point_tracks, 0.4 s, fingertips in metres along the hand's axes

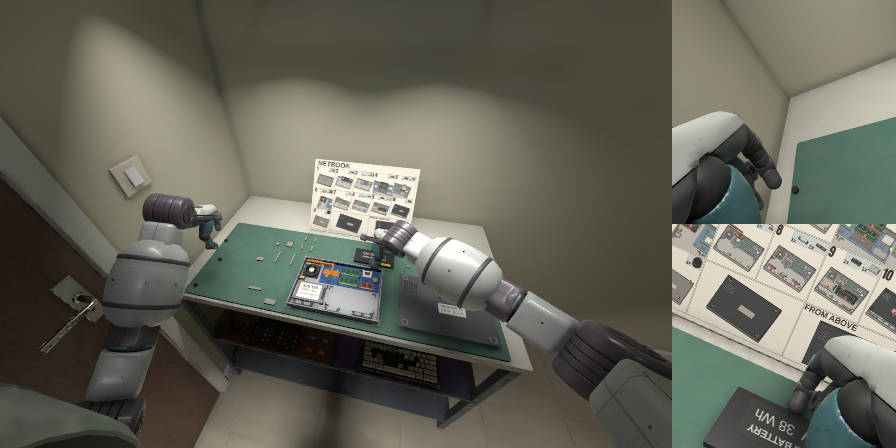R 141 123 928, -21 72 66, 21 -63 75, 34, tips 24 21 139, 23 95 140, 9 54 81. L -408 43 829, -1 71 71, 22 69 -69, 40, tips 22 -16 146, 22 -99 147, 8 -54 93. Base. Head 13 41. Camera 722, 0 -76 -65
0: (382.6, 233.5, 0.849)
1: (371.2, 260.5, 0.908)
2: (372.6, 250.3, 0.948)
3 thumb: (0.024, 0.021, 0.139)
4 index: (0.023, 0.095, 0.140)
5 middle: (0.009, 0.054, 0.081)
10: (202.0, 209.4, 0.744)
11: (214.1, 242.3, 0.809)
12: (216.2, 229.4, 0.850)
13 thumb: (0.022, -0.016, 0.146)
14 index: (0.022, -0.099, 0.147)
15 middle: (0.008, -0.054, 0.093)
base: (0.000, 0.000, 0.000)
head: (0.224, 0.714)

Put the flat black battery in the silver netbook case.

0: (382.7, 232.4, 0.844)
1: (371.5, 258.0, 0.910)
2: (372.5, 250.5, 0.939)
3 thumb: (0.024, 0.042, 0.134)
4 index: (0.026, 0.074, 0.133)
5 middle: (0.009, 0.056, 0.078)
10: (201.9, 209.2, 0.744)
11: (214.0, 242.1, 0.808)
12: (216.2, 229.3, 0.850)
13 thumb: (0.022, -0.017, 0.146)
15 middle: (0.008, -0.055, 0.092)
head: (0.223, 0.714)
